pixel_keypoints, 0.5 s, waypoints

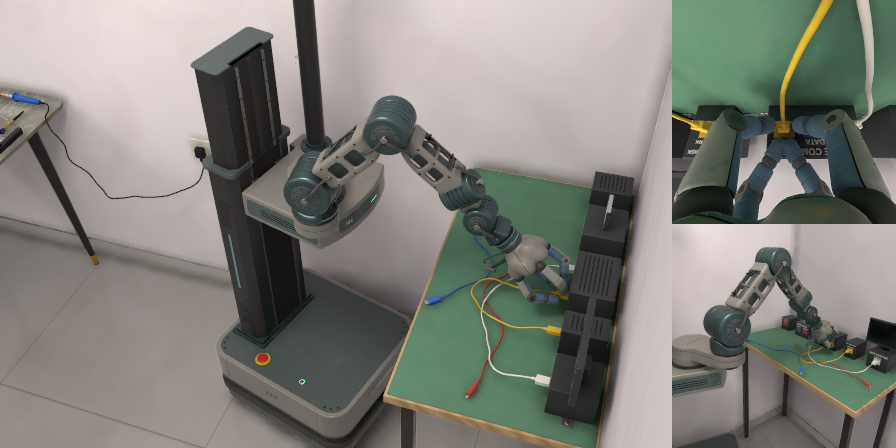R 510 146 1791, 74 64 22, 65 -76 -2, 18, tips 0 -28 157, 28 0 157, 0 9 152, -8 0 152. Camera 1401, -6 -74 -67

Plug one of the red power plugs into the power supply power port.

R679517493707573504717549508t500508500i491500499m500509504r490500504
